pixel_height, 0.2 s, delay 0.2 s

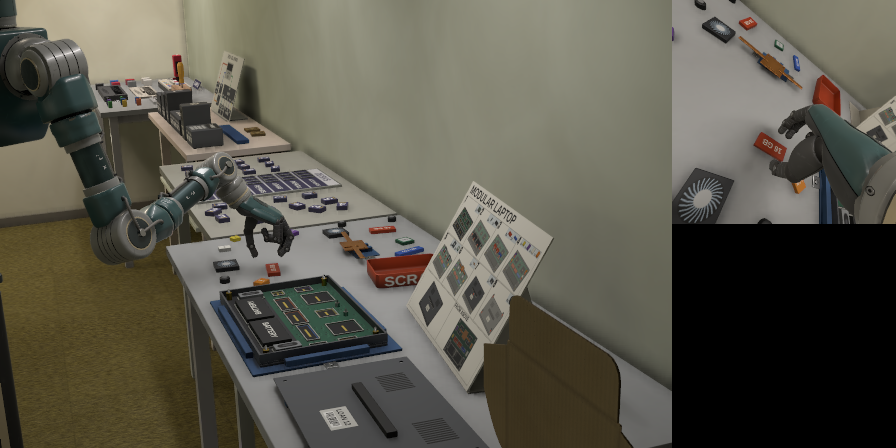R -184 652 2051, -1 100 0, 99 1 17, 44, tips 15 17 124, 24 76 125, 6 76 125, -10 40 66, -21 39 60. Base. Camera 704, -1 28 96, 100 4 0

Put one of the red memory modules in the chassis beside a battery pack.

R268252047t500500500i500499500m500500500r500500500l501500500 B500500500
